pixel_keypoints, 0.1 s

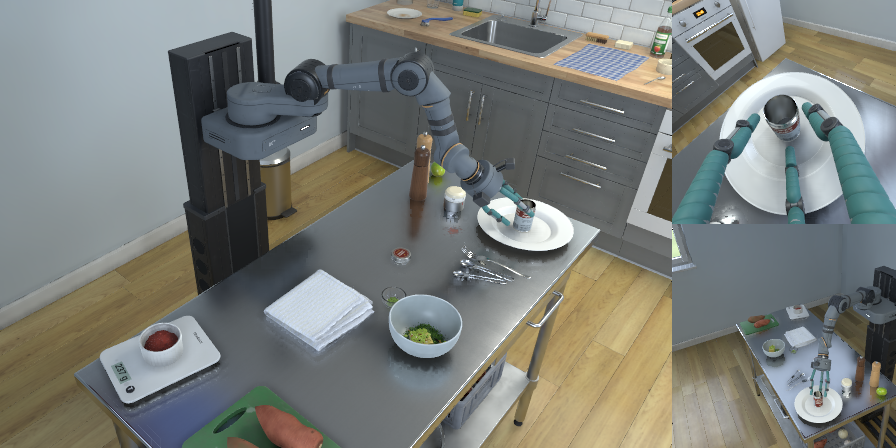R 518 -37 1709, 73 48 48, 47 15 -87, 75. Base. Camera 1009, 1 -82 -57

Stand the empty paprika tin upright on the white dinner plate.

R648435488662465489686471488
